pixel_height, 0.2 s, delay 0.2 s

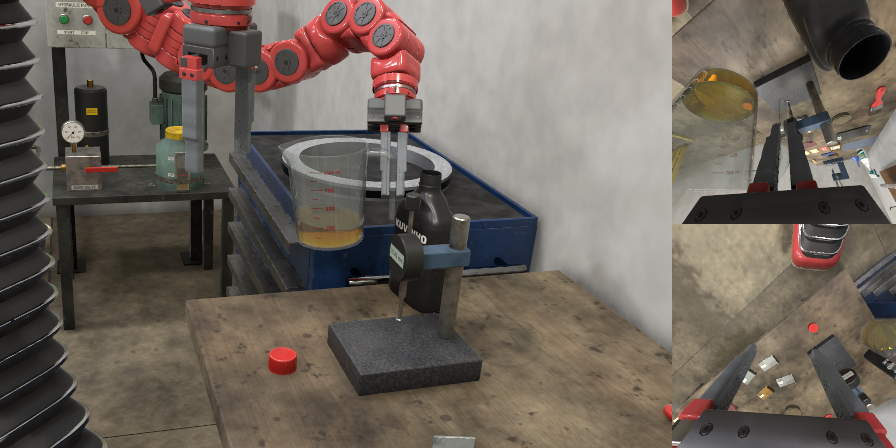R -111 239 809, 0 100 0, 45 0 89, 80. L 108 351 1057, 1 80 -60, 100 -6 -6, 10. Camera 573, 3 36 93, 100 -7 0

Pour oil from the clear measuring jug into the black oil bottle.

R218151334 L436131311500488484491
